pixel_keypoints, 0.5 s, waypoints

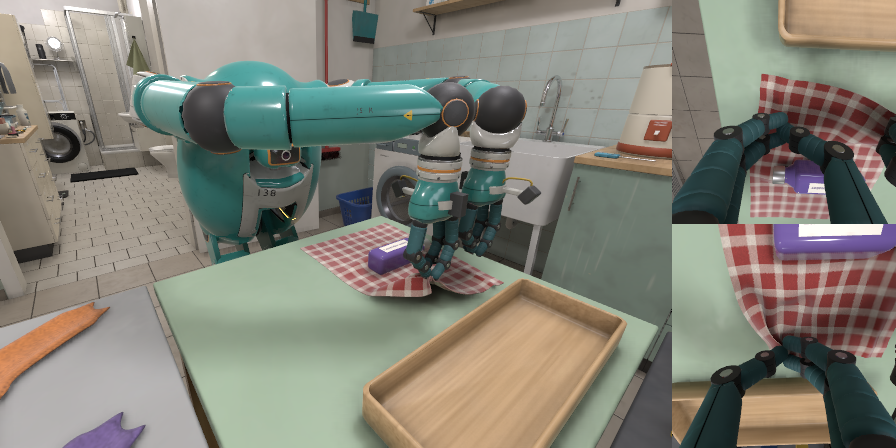R 145 72 503, 1 93 36, 79 -23 57, 0, tips 0 -5 142, 12 7 145, -12 6 144. L 248 43 580, -1 93 37, -80 22 -56, 0, tips 0 1 141, 12 -4 144, -12 -3 143. Base. Camera 1118, 1 -93 -38

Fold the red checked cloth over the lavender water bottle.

R587429512576541513584536512t500512494i500489495m500490496 L639414511624512511630508511t500497500i500504500m500503501 B500500500
